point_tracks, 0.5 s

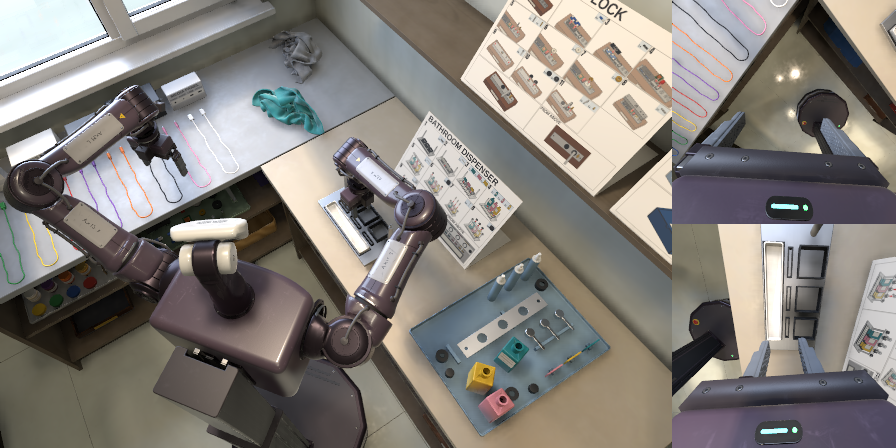R 75 -45 1462, 7 51 86, 78 -56 27, 40. L -477 -162 1346, 7 52 85, 93 27 -23, 110. Base. Camera 2190, -6 -51 -86
0: (358.8, 185.6, 1.359)
1: (352.0, 213.8, 1.454)
2: (367.3, 202.8, 1.470)
10: (147.0, 136.3, 1.244)
11: (184.2, 170.8, 1.331)
12: (144.6, 159.6, 1.361)
base: (0.000, 0.000, 0.000)

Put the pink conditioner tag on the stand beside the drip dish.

0: (406.3, 208.6, 1.313)
1: (400.4, 235.2, 1.409)
2: (407.0, 225.8, 1.423)
10: (147.7, 136.2, 1.243)
11: (184.8, 170.7, 1.331)
12: (145.1, 159.4, 1.361)
